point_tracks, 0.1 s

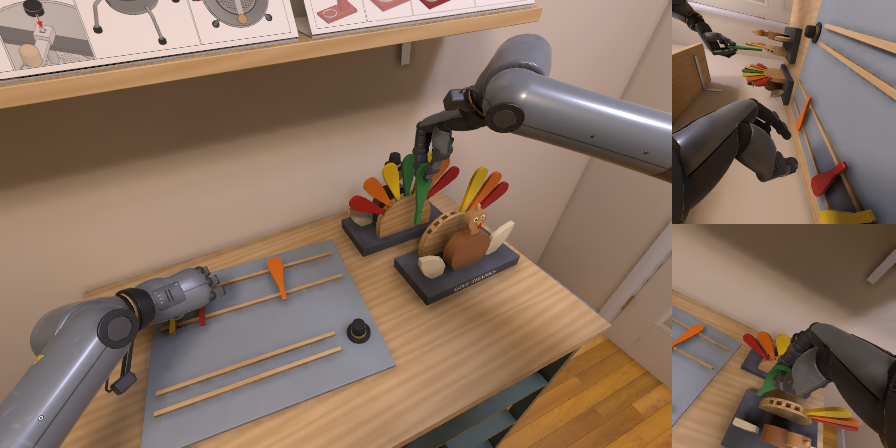R 167 -101 610, -12 83 55, -34 -56 76, 3, tips 17 34 124, 24 53 125, 6 54 124, -13 42 56. L -253 131 613, -14 12 98, -89 41 -18, 16, tips 17 -24 123, 26 -69 125, 6 -44 75, -13 -40 67. Camera 592, -5 -76 -64
0: (443.0, 104.5, 0.544)
1: (426.9, 172.4, 0.601)
2: (420.1, 167.2, 0.619)
3: (0.017, 0.034, 0.124)
4: (0.024, 0.053, 0.125)
5: (0.006, 0.054, 0.124)
6: (-0.013, 0.042, 0.056)
10: (181.1, 299.4, 0.495)
11: (192.6, 296.6, 0.609)
12: (211.1, 287.9, 0.616)
13: (0.017, -0.024, 0.123)
14: (0.026, -0.069, 0.125)
15: (0.006, -0.044, 0.075)
16: (-0.013, -0.040, 0.067)

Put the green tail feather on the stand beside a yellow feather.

0: (459.2, 99.1, 0.544)
1: (441.9, 165.7, 0.610)
2: (435.6, 160.8, 0.624)
3: (0.018, 0.047, 0.120)
4: (0.023, 0.044, 0.122)
5: (0.006, 0.049, 0.122)
6: (-0.013, 0.043, 0.056)
10: (154.7, 292.6, 0.508)
11: (170.7, 298.7, 0.619)
12: (189.0, 289.3, 0.627)
14: (0.026, -0.070, 0.125)
15: (0.006, -0.044, 0.074)
